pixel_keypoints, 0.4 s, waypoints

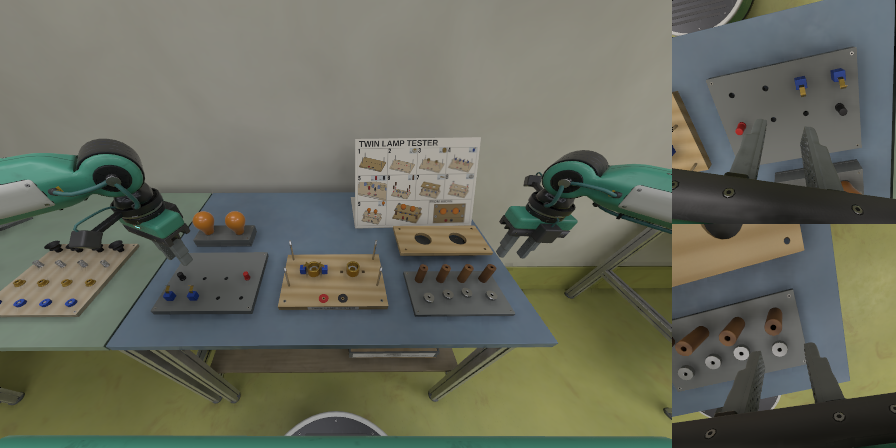R 424 67 537, 0 74 67, 100 4 -5, 38. L -339 69 481, 1 74 67, -93 -25 28, 33. Base. Head 0 42. Camera 553, 0 -74 -67

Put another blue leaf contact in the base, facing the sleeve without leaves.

R705482502 L318532626335582592356584619 B500500499 E499500
